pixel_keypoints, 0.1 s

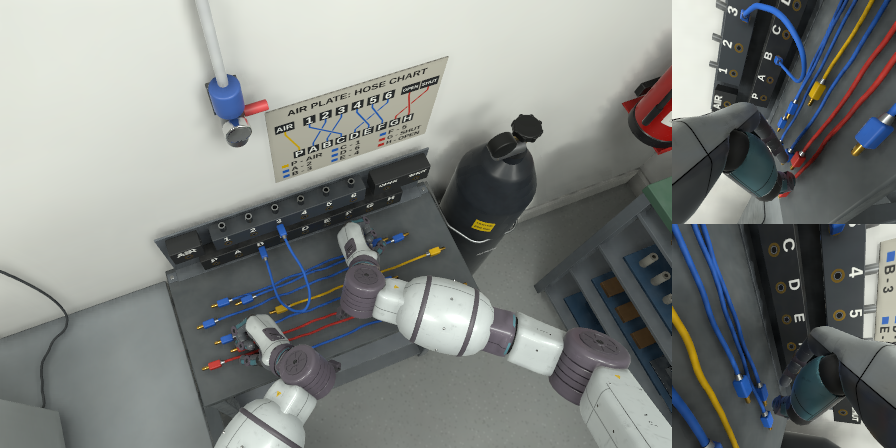R 94 34 1345, 54 -11 83, -57 -78 27, 7, tips 22 39 153, 24 78 154, 9 54 93. L -208 282 1243, -58 48 66, 36 88 -32, 6, tips 22 -39 153, 23 -77 155, 9 -54 93. Base. Camera 2059, 2 -40 -92

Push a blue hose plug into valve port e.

R512531504540525505536516504t500500499i500499500m500500500 L428630514404669513399650515t500500500i500500500m500500500 B500500500
